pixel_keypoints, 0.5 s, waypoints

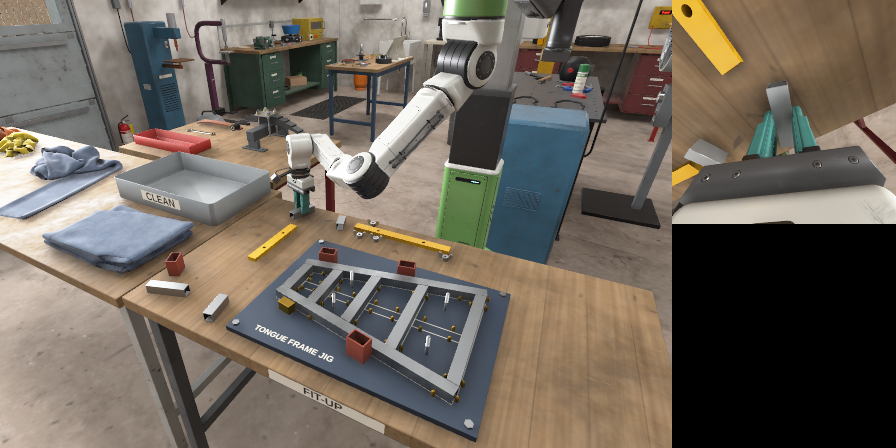R -118 -56 1353, 1 87 50, -65 -37 66, 24. Base. Camera 658, -1 -87 -50

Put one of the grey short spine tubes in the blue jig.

R467402446470455454467452443 B500500500
